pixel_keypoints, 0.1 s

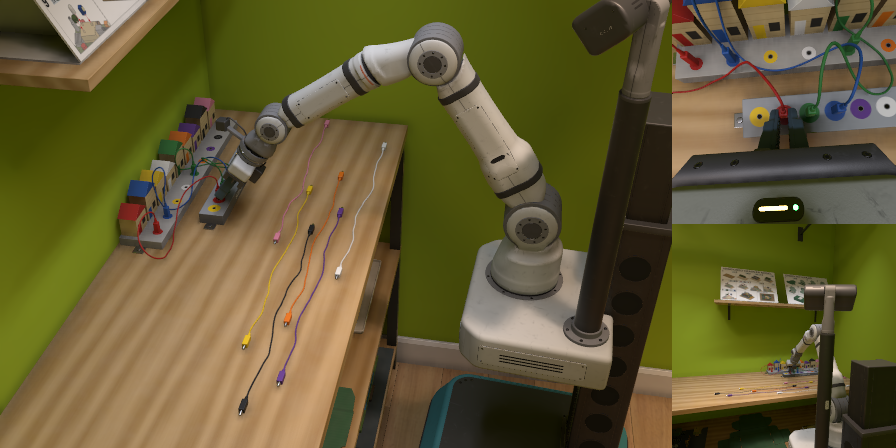R -252 -73 1911, -56 60 57, 20 -56 80, 10. Base. Camera 1080, -1 -82 -57

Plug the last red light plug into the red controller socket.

R413405504385461506388454502 B500500500
